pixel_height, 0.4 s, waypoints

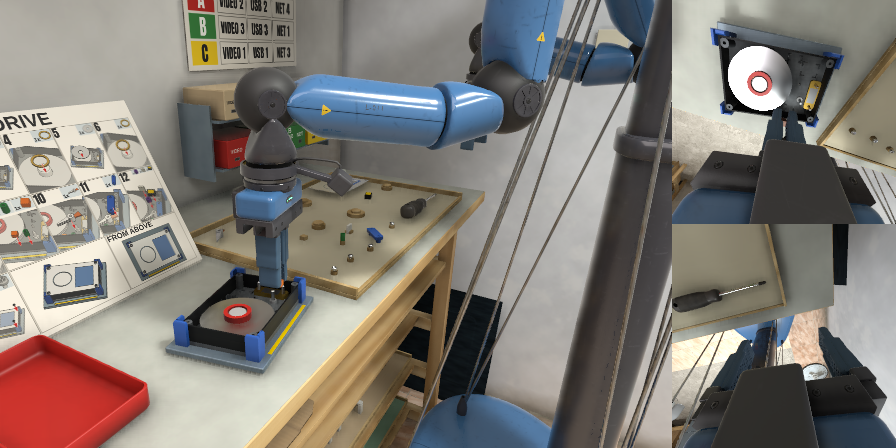R 330 207 1103, 0 100 0, 54 0 84, 94. L -78 285 555, 0 100 0, 30 0 95, 9. Base. Camera 360, 1 36 93, 100 -2 0

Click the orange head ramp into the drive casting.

R473140152 L272279066500499500491 B500500500
